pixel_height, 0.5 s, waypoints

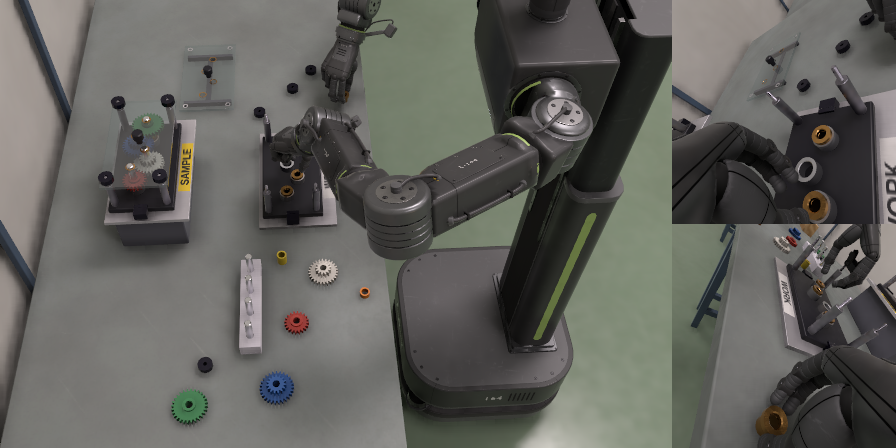R 20 1150 1219, 0 100 0, -46 0 -89, 24, tips 12 22 105, 20 58 105, 5 59 105, -8 34 56, -18 33 50. L -76 1098 968, 0 100 0, 71 1 -71, 20, tips 13 -23 104, 20 -56 105, 5 -56 105, -8 -34 56, -18 -33 50. Base. Camera 1173, 0 80 60, 100 0 0

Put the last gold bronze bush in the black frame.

R343092022501507500480t501509498i499495499m500495499r500500499l500500500 L275180124500467500502t500502500i500499500m500499500r500500500l500500499 B500500500
